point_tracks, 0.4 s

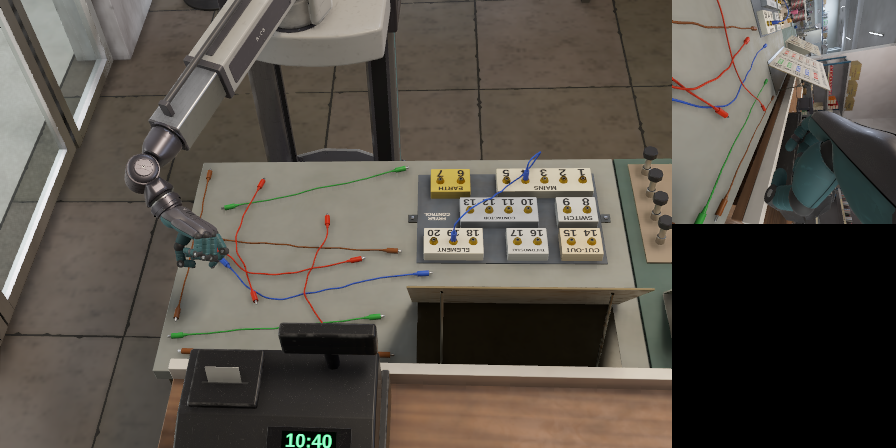R -273 94 1720, 4 99 12, 96 -1 -28, 12, tips 17 26 104, 18 70 105, 6 36 86, -9 31 78, -18 32 70. Base. Camera 1484, -9 -64 -76
0: (197.2, 210.7, 1.705)
1: (193.6, 269.1, 1.725)
2: (208.1, 269.2, 1.716)
3: (0.017, 0.026, 0.104)
4: (0.018, 0.070, 0.105)
5: (0.006, 0.036, 0.086)
6: (-0.009, 0.031, 0.078)
7: (-0.018, 0.032, 0.070)
base: (0.000, 0.000, 0.000)

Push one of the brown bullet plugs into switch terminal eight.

0: (170.7, 229.3, 1.744)
1: (160.4, 286.7, 1.748)
2: (175.1, 287.8, 1.742)
4: (0.017, 0.070, 0.105)
6: (-0.009, 0.031, 0.077)
7: (-0.018, 0.032, 0.071)
